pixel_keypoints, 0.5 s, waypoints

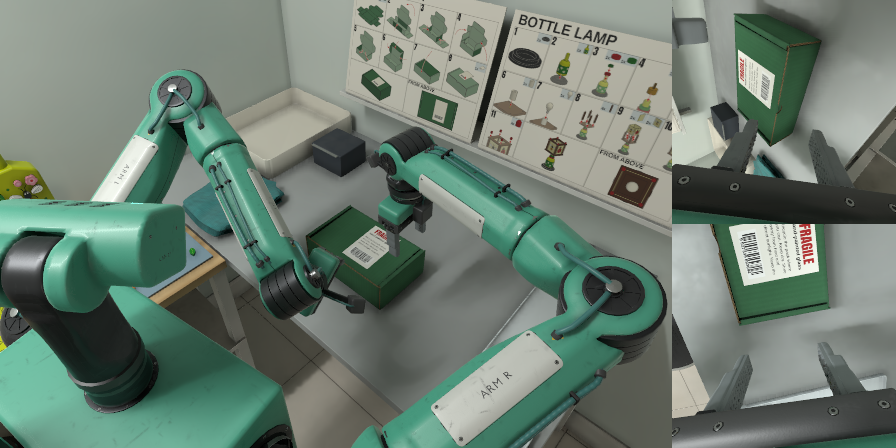R 140 27 920, 11 68 72, 70 -57 43, 70. L -11 99 905, 27 0 96, -47 88 13, 55. Base. Camera 837, -5 -74 -67

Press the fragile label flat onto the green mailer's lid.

done
